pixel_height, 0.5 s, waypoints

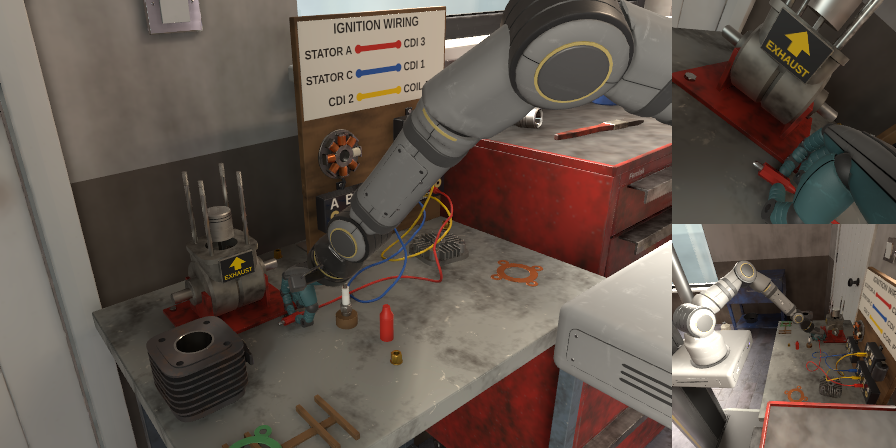R -81 440 679, -17 99 -2, -53 -7 85, 3, tips 14 27 91, 15 49 92, 6 36 62. Base. Camera 440, -2 39 92, 100 5 0

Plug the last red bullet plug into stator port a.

R294314009500500500497t503515491i503485491m500500495
